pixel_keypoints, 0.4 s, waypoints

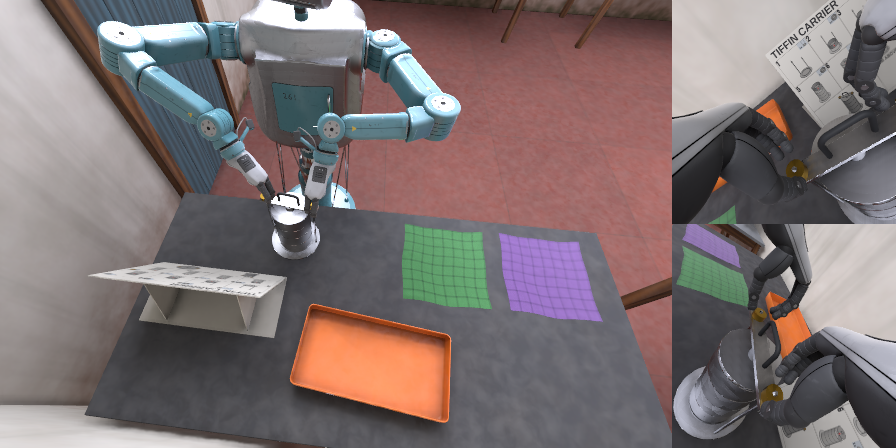R -208 -91 894, 8 53 84, 65 62 -45, 34, tips 15 22 125, 21 71 125, 4 71 125. L -67 -58 875, -12 48 87, 14 -85 50, 33, tips 15 -23 124, 22 -71 125, 4 -71 125. Base. Camera 965, 2 -51 -86

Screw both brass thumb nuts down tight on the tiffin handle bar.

R416410502424447499433459504t500500500i500500500m500500500 L479431502477458502475481502t500500500i500500500m500500500 B500500500
